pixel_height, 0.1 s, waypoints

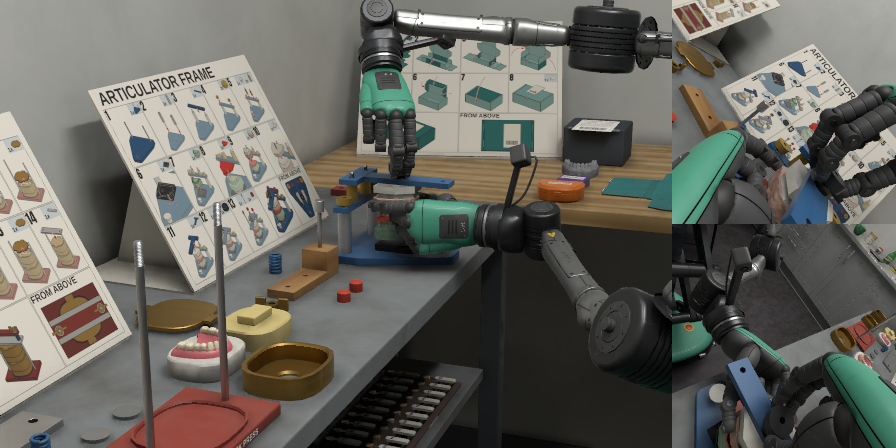R 85 341 1545, 0 100 1, 12 1 -99, 24, tips 15 26 124, 23 65 125, 6 65 125, -10 40 65, -22 39 59. L 85 393 1536, -49 1 87, 87 0 49, 43, tips 15 -8 124, 14 -86 125, 6 -45 63, -10 -43 56, -22 -42 51. Base. Camera 479, 0 27 96, 100 1 0

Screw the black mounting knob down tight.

R398163138500566501484t502521494i498490497m500490496r500500496l502501496 L397200086501500501485t503481499i502519499m500500500r500500500l501501501 B500500500
